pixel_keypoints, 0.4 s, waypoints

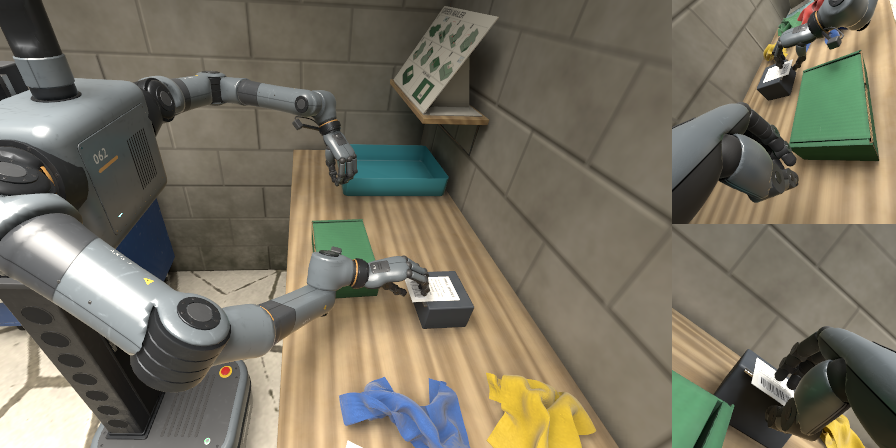R 177 148 788, 60 61 52, 79 -53 -30, 30, tips 17 24 123, 26 70 124, 6 70 124, -15 70 121. L 3 -134 1000, -6 81 59, -67 -47 58, 4, tips 17 -37 124, 24 -57 125, 6 -57 124, -14 -58 121. Base. Camera 662, 5 -80 -59

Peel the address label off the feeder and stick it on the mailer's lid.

R549550502565600503586583500t500500500i500500500m500500500r500500500 L503376500498431498502434503t500500500i500500500m500500499r500500500 B500500500
